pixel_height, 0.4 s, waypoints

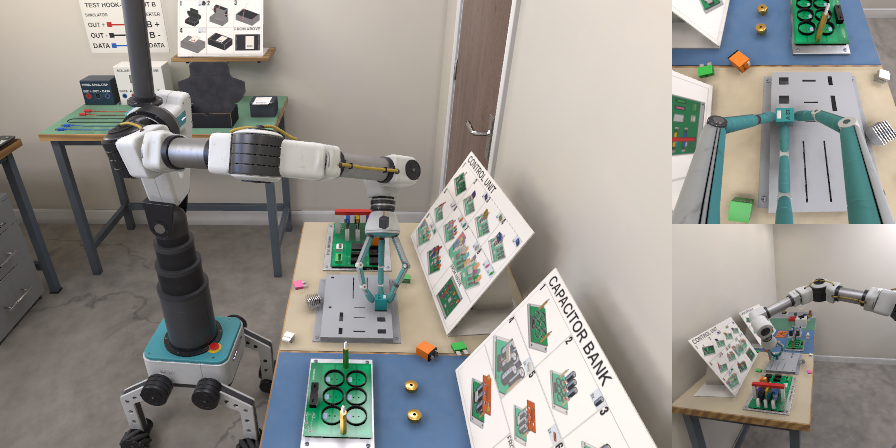R 93 760 945, -4 81 -59, -84 29 45, 23, tips 0 -21 199, 20 13 200, -7 5 197. Base. Camera 799, -1 51 86, 100 2 0

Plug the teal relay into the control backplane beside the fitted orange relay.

R380295044500500500523t500490500i506502500m483509502 B500500500
